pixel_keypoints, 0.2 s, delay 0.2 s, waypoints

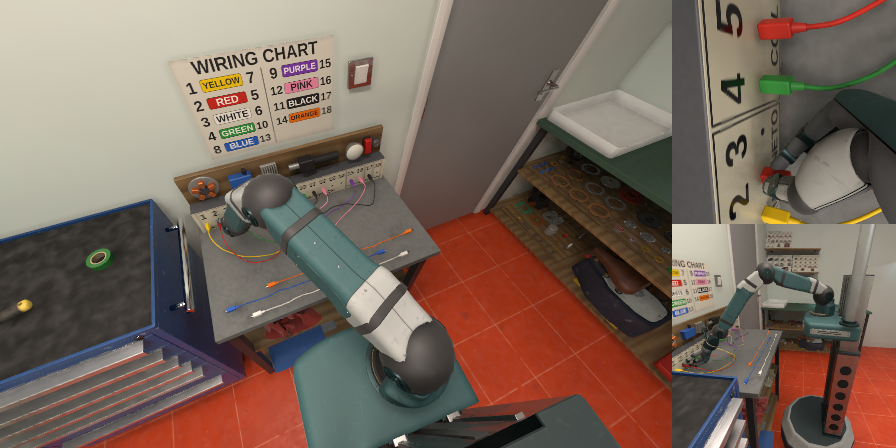R -418 -7 977, -86 -19 47, 35 44 82, 0, tips 14 39 123, 16 59 126, 6 45 63. Base. Camera 828, 0 -60 -80

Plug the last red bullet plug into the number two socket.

R409506499382493492388498502t501494500i500506499m500499501 B500500500
